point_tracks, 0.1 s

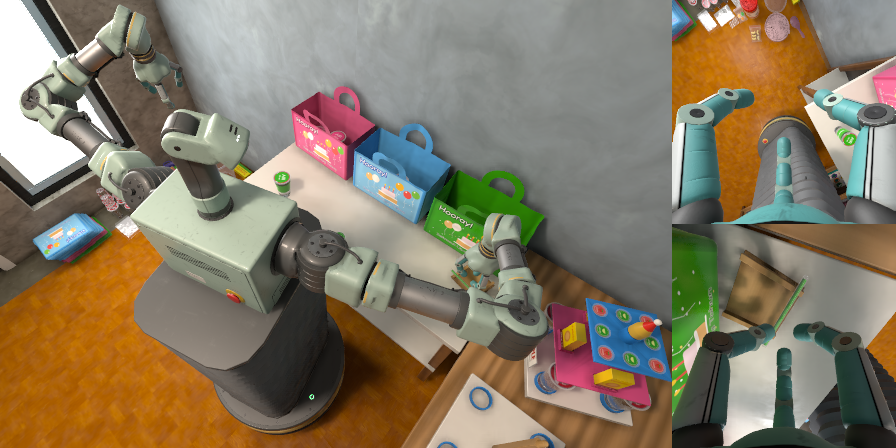R 396 152 1047, 0 57 82, -83 46 -32, 24, tips 0 -20 146, 17 10 146, -17 10 146. L -504 -394 1076, -6 29 95, 65 -72 26, 71, tips 0 44 146, 38 -22 147, -38 -22 146. Base. Camera 1033, 0 -57 -82
0: (484.9, 254.4, 0.948)
1: (476.2, 271.2, 1.054)
2: (465.5, 278.9, 1.040)
3: (0.000, -0.020, 0.146)
4: (0.017, 0.010, 0.146)
5: (-0.017, 0.010, 0.146)
10: (149.0, 62.5, 0.961)
11: (178.0, 82.0, 1.087)
12: (154.7, 100.9, 1.064)
13: (0.000, 0.044, 0.146)
14: (0.038, -0.022, 0.147)
15: (-0.038, -0.022, 0.146)
base: (0.000, 0.000, 0.000)

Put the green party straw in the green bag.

0: (484.8, 254.8, 0.948)
1: (476.5, 271.2, 1.054)
2: (465.3, 279.4, 1.040)
3: (0.000, -0.021, 0.147)
4: (0.018, 0.011, 0.146)
5: (-0.019, 0.011, 0.146)
10: (148.9, 62.5, 0.961)
11: (177.9, 82.0, 1.087)
12: (154.6, 100.9, 1.064)
13: (0.000, 0.044, 0.147)
15: (-0.038, -0.021, 0.146)
